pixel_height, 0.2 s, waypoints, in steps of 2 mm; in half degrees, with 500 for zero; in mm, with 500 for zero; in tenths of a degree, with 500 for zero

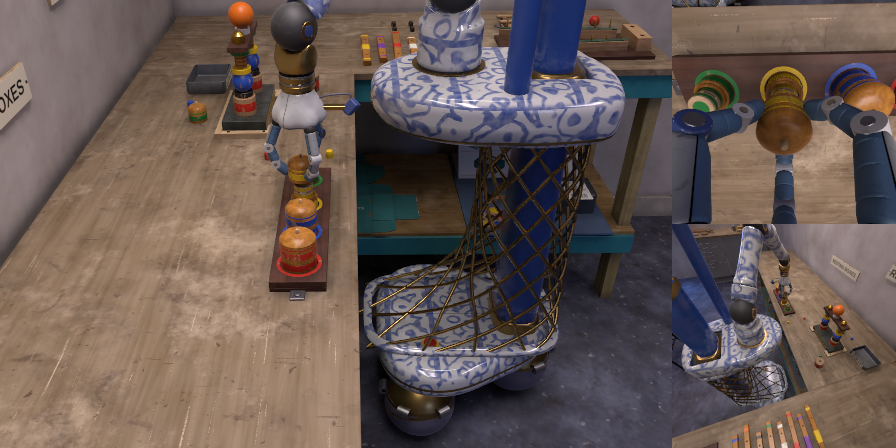R -72 580 1064, 0 100 0, -53 0 -85, 40, tips 0 -27 145, 24 14 145, -25 15 145. Base. Camera 1517, -1 55 83, 100 2 0

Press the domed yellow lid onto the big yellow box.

R303182453500499500485t500536479i458475465m542473465 B500500500
